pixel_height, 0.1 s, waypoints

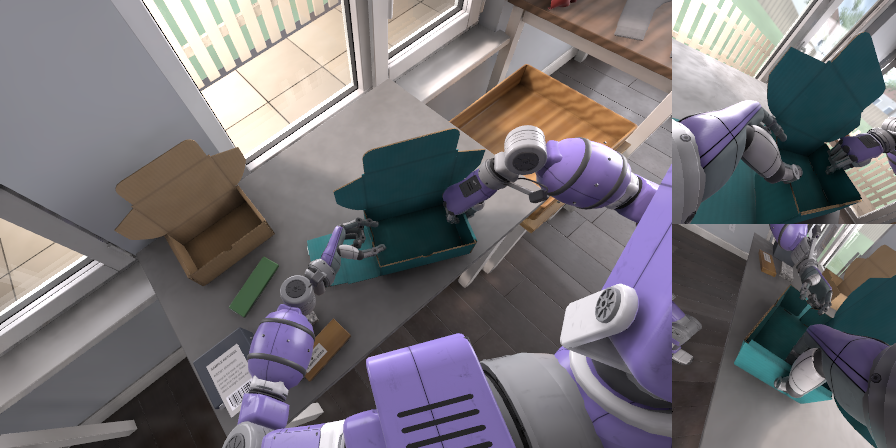R 188 745 364, 8 100 2, -97 8 -21, 0, tips 15 37 124, 17 55 123, 7 46 60, -10 43 56. L -11 722 320, 95 24 20, 21 -1 -98, 30, tips 20 -16 125, 17 -77 126, 6 -44 73, -10 -40 65. Base. Camera 795, -13 89 44, 99 14 0

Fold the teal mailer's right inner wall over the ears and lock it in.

R458221032500500499500t503522491i503485493m500499504r500500500 L375237066498500500504t495502500i498497500m500500498r500500500 B500500500
